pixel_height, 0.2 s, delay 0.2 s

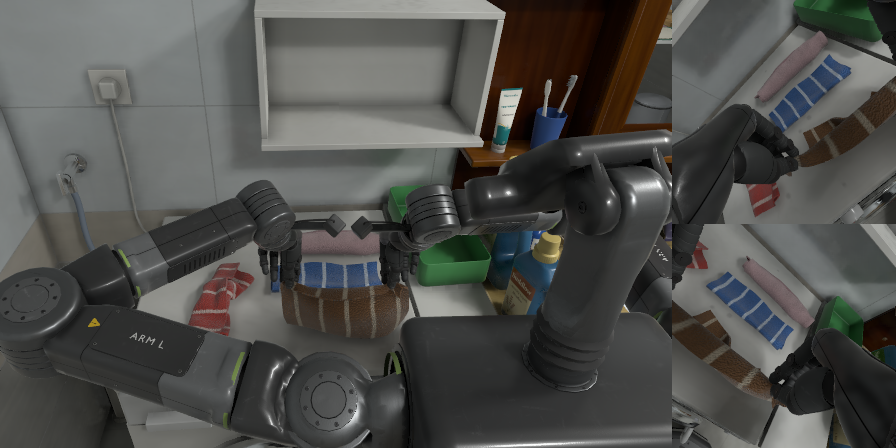R 119 611 696, 0 100 -7, -19 7 98, 0, tips 16 38 124, 24 50 126, 3 49 126, -12 47 121, -28 49 110. L -65 608 687, 0 100 -8, -9 -8 -99, 0, tips 17 -40 126, 25 -53 126, 4 -50 126, -13 -47 121, -28 -49 109. Base. Camera 786, 2 58 82, 100 -3 0

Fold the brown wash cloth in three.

R393261224494500500500t502526489i496485493m501492496r500500500l500500500 L288261225495500499500t500472488i495514494m501510495r500500500l500499500 B500500500
